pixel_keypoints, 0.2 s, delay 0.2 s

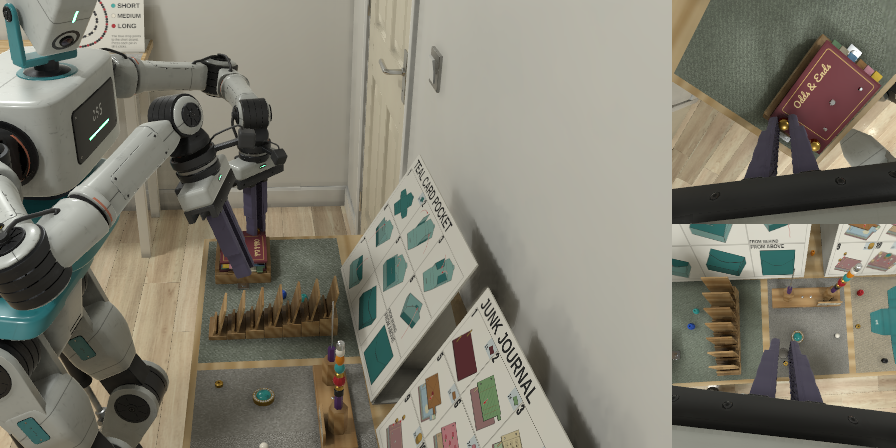R -146 65 1203, 32 85 43, -8 47 -88, 14. L -173 6 1658, -3 88 48, -64 35 -69, 15. Base. Camera 865, 2 -88 -48

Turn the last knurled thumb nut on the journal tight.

R377463500408555495406564505 L418428500415504506424502494 B500500500
